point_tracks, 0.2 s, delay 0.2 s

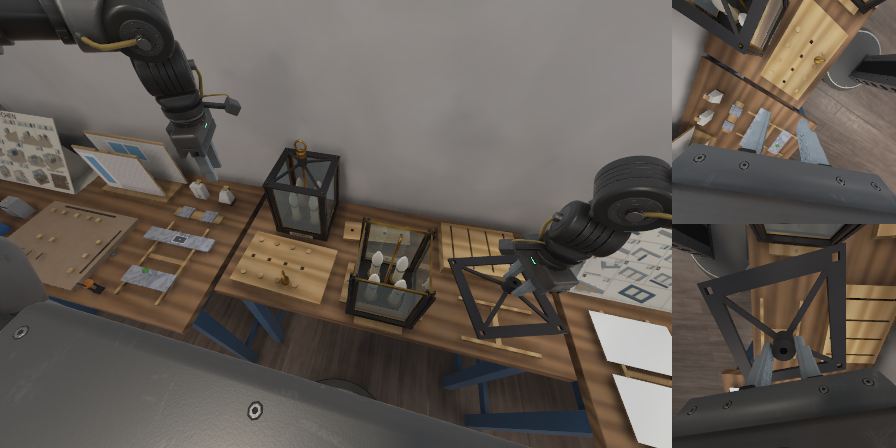R 404 135 566, 0 61 79, -6 -79 61, 30. L -280 -125 572, 0 62 79, 10 78 -61, 38. Base. Head 14 52. Camera 768, 0 -62 -79
0: (549.3, 255.5, 0.471)
1: (519.2, 293.1, 0.551)
2: (508.2, 272.7, 0.581)
10: (188.6, 118.9, 0.478)
11: (210.1, 176.9, 0.555)
12: (215.2, 160.5, 0.590)
base: (0.000, 0.000, 0.000)
head: (0.249, 0.907)

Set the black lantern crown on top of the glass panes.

0: (536.5, 210.9, 0.408)
1: (507.4, 256.9, 0.492)
2: (490.1, 243.3, 0.512)
10: (188.2, 119.0, 0.477)
11: (209.9, 177.0, 0.554)
12: (214.9, 160.6, 0.590)
